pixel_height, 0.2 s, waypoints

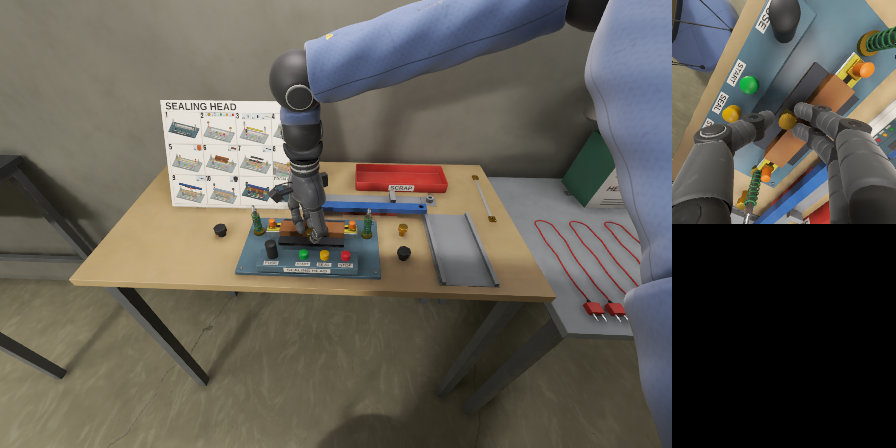R -65 509 511, 0 100 0, -50 0 87, 24, tips 0 -24 177, 15 23 178, -15 22 178. Base. Head -4 43. Camera 573, 0 69 72, 100 0 0

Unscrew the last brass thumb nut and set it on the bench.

R310229064500508500499t500500500i500500500m500500500 B500500500
